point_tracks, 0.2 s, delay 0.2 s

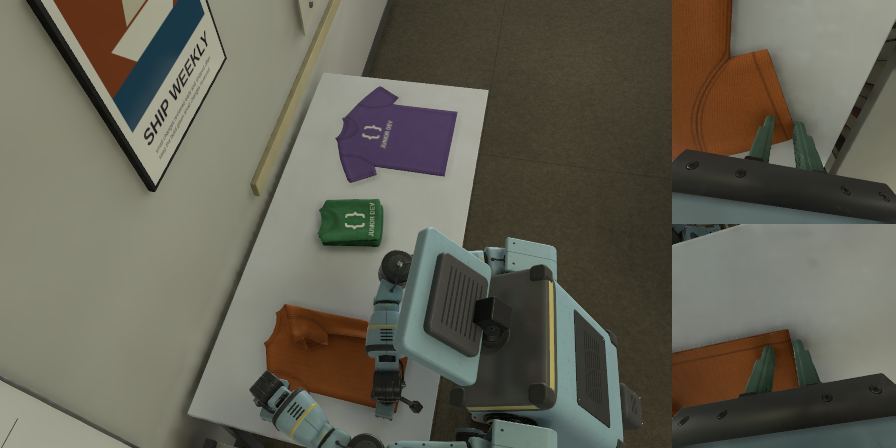R 150 525 1589, 9 55 83, -26 82 -51, 25. L -160 543 1616, 10 54 83, -26 82 -50, 25. Base. Camera 1638, -10 -55 -83
0: (386.6, 393.2, 1.490)
1: (388.7, 397.7, 1.601)
2: (385.5, 413.1, 1.578)
10: (272.6, 396.9, 1.516)
11: (278.0, 416.0, 1.604)
12: (282.8, 400.8, 1.627)
base: (0.000, 0.000, 0.000)

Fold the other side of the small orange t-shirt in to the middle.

0: (387.1, 391.8, 1.495)
1: (388.7, 398.6, 1.602)
2: (386.4, 409.5, 1.586)
10: (273.5, 395.7, 1.521)
11: (279.4, 412.9, 1.613)
12: (283.0, 401.5, 1.630)
